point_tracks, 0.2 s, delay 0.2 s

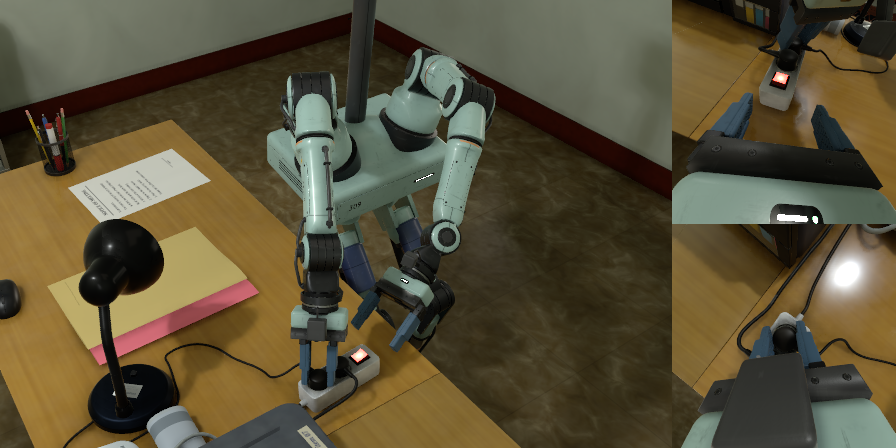R -31 270 1405, -3 99 14, -99 -4 11, 34. L 77 204 1501, -57 78 -24, -75 -37 55, 83. Camera 1105, -3 -81 -59
0: (319.1, 309.7, 1.388)
1: (332.6, 376.9, 1.402)
2: (302.0, 374.9, 1.408)
10: (410.7, 280.4, 1.530)
11: (355.1, 319.5, 1.530)
12: (397.5, 344.0, 1.473)

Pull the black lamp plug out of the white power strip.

0: (320.8, 306.4, 1.393)
1: (329.3, 372.2, 1.410)
2: (317.9, 372.7, 1.410)
10: (410.8, 280.3, 1.530)
11: (355.1, 319.4, 1.530)
12: (397.5, 343.9, 1.473)
